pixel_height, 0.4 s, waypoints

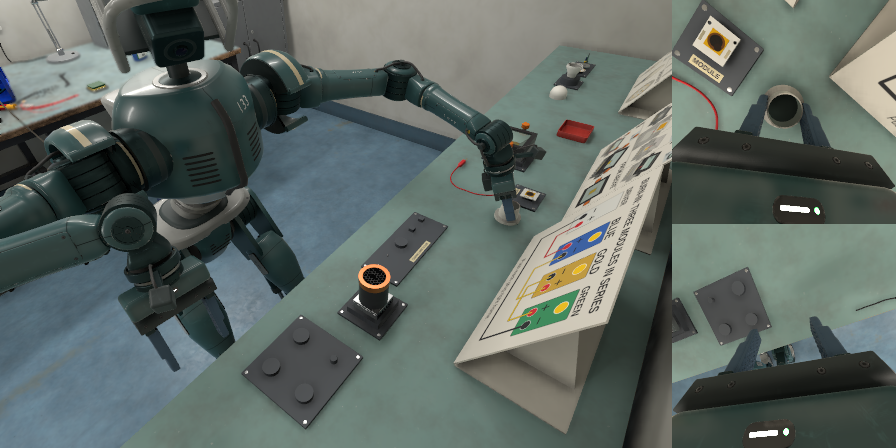R -221 512 322, 22 94 -25, -73 -1 -69, 69. L 413 638 767, 37 92 -9, -24 0 -97, 44. Base. Camera 671, -2 66 75, 100 3 0

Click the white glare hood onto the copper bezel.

R196343159 L498198085500508500493 B500500500
